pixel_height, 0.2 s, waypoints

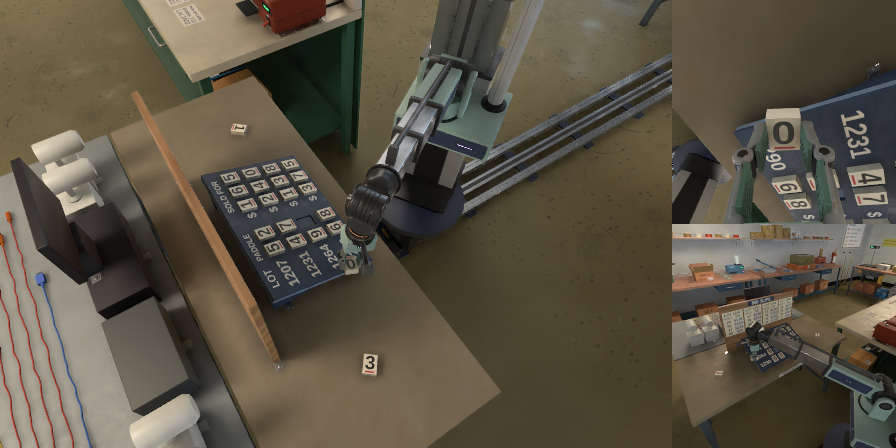R 33 992 505, -13 99 -7, -97 -15 -20, 33. Base. Camera 1100, 0 85 53, 100 0 0

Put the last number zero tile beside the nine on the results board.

R341239112494543496490 B500500500
